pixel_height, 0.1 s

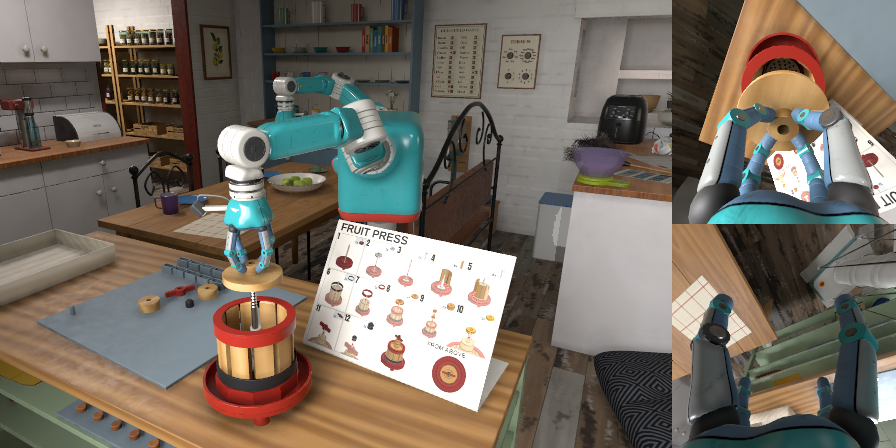R -191 313 1953, 0 100 0, -15 0 -99, 126, tips 0 -73 123, 72 0 123, 0 72 123, -72 0 123. L -153 354 848, 1 100 1, -74 0 67, 27, tips 0 20 123, 21 0 123, 0 -20 123, -20 0 123. Base. Camera 632, 0 31 95, 100 0 0

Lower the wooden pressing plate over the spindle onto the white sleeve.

R286142320 L252271261488500500485t500496498i492498497m499510496r510498496 B500500500
